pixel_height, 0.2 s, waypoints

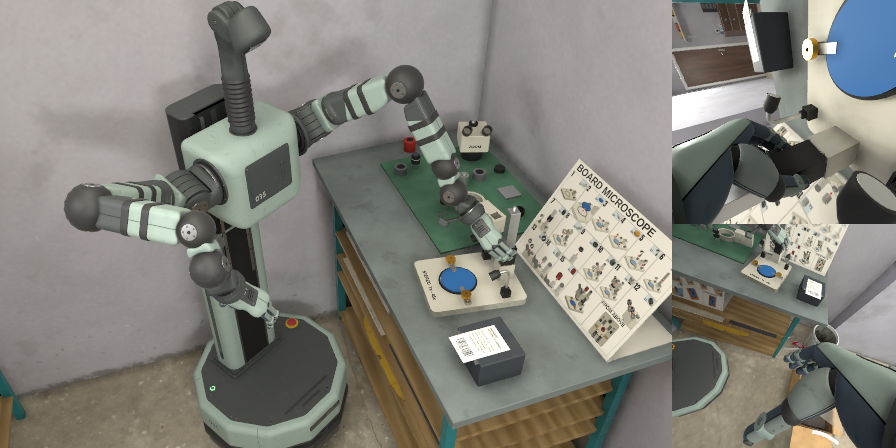R -215 955 884, -32 88 36, 93 35 -3, 81, tips 13 -10 103, 18 89 104, 3 90 105, -11 90 102. L 387 1103 1197, 71 69 12, -12 -4 99, 30, tips 13 -16 105, 17 -59 105, 4 -59 105, -10 -58 102. Base. Camera 1209, -2 64 77, 100 4 0

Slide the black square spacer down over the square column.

R247308254t500500500i500500500m500500500 L503251105500500500515t500508499i500490500m500491500r500490500 B500500500
